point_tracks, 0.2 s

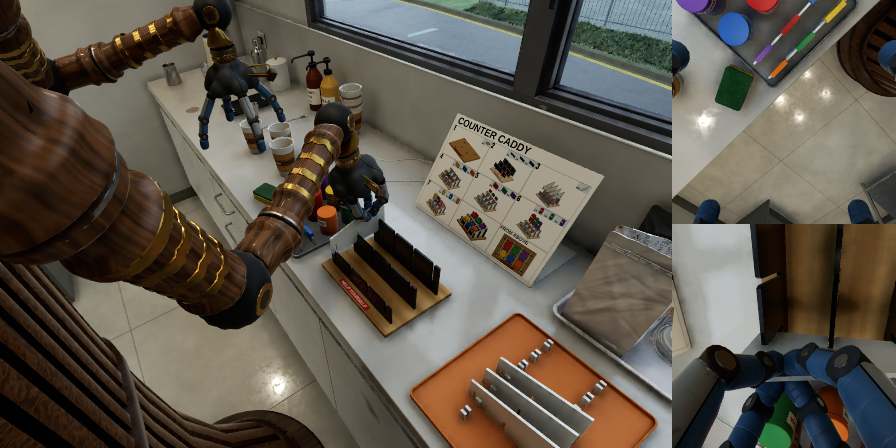R 81 -33 997, 30 61 73, -93 2 36, 5, tips 0 -11 178, 12 -1 177, -1 13 178, -12 2 178. L -244 -251 1032, 9 76 65, 54 51 -67, 195, tips 0 110 179, 110 0 179, 0 -110 179, -110 0 179. Base. Camera 1641, -9 -75 -65
0: (354.4, 177.4, 0.910)
1: (371.3, 209.9, 0.993)
2: (362.1, 210.3, 1.002)
3: (0.000, -0.011, 0.178)
4: (0.012, -0.001, 0.177)
5: (-0.001, 0.013, 0.178)
6: (-0.012, 0.002, 0.178)
10: (231.3, 83.8, 0.954)
11: (259.7, 143.6, 0.960)
12: (228.9, 115.3, 1.104)
13: (0.000, 0.110, 0.179)
14: (0.110, 0.000, 0.179)
15: (0.000, -0.110, 0.179)
16: (-0.110, 0.000, 0.179)
base: (0.000, 0.000, 0.000)

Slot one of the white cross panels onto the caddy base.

0: (355.0, 187.1, 0.926)
1: (370.7, 218.2, 1.011)
2: (363.3, 218.4, 1.018)
3: (0.000, 0.005, 0.168)
4: (-0.007, 0.006, 0.165)
5: (0.004, -0.012, 0.161)
6: (0.013, -0.006, 0.161)
10: (231.2, 83.8, 0.954)
11: (259.7, 143.6, 0.959)
12: (228.8, 115.3, 1.104)
